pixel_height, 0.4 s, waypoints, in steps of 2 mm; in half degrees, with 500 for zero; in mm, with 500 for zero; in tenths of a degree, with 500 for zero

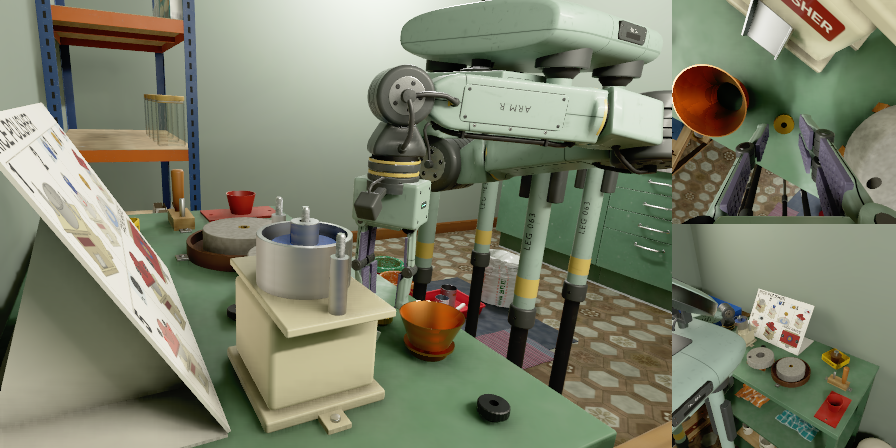R 74 236 557, 0 100 0, -88 0 48, 38. Base. Camera 1135, 1 26 97, 100 -5 0

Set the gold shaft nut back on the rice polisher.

R382305438500500500500 B500500500
